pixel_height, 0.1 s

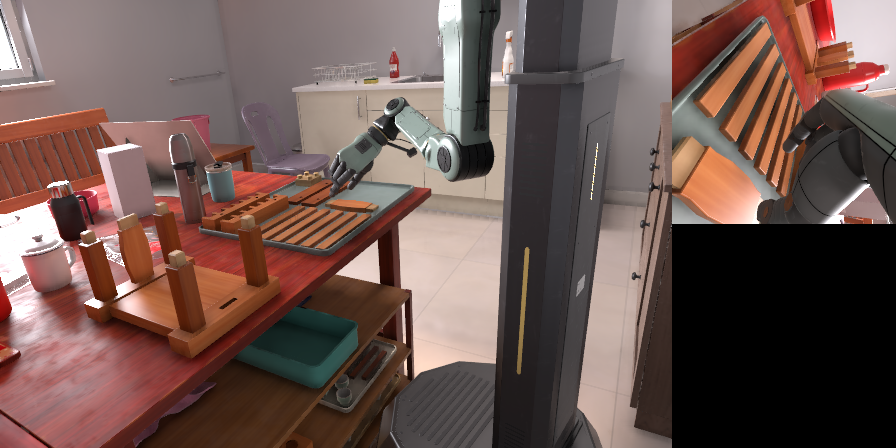R -14 392 1281, -47 81 34, -63 -4 -78, 42, tips 19 14 148, 20 98 150, 8 52 89, -13 48 80. Base. Camera 469, -3 36 93, 100 9 0

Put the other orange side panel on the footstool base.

R348191059510490508501t500500500i500500500m500500500r500500500 B500500500
